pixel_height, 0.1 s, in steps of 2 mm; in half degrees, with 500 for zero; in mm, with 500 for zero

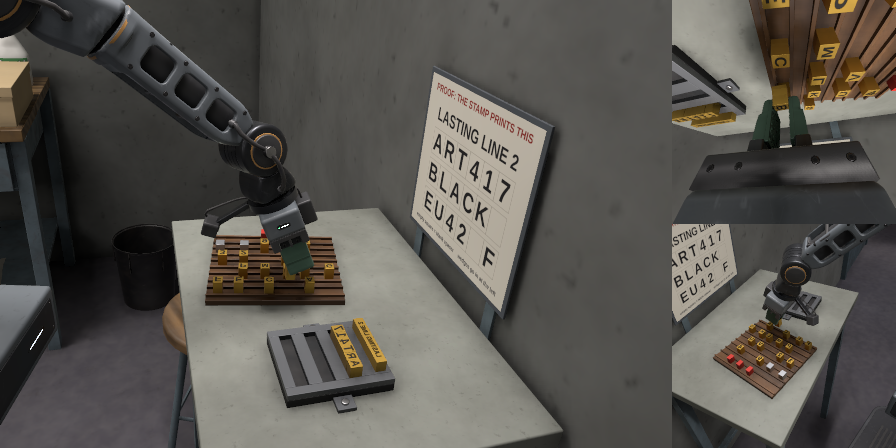R -22 438 735, 36 93 7, -23 1 97, 15. Camera 1369, 4 45 89, 100 -8 0

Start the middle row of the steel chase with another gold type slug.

R300257471498481504485
